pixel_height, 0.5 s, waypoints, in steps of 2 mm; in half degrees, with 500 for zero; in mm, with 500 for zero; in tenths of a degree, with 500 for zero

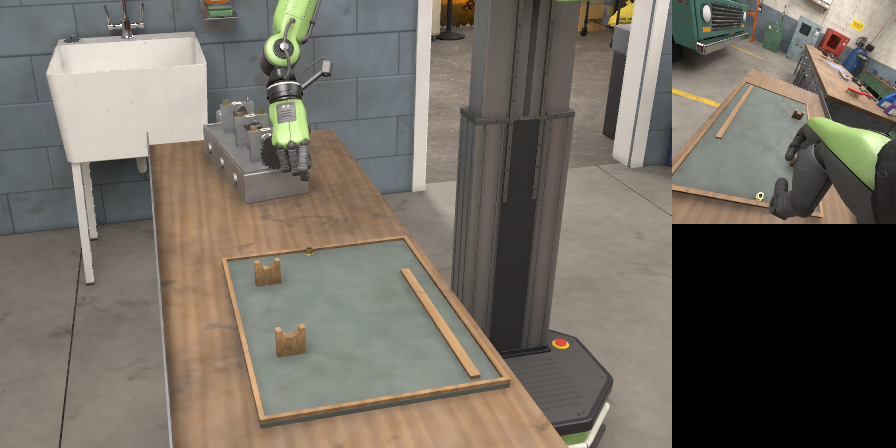R -59 535 1330, 17 98 6, -1 6 -100, 17, tips 17 24 106, 17 67 108, 6 44 74, -10 40 66. Base. Camera 1562, -1 43 90, 100 1 0

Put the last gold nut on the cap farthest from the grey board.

R307205483500500500494t500505499i500496499m500499499r500501499
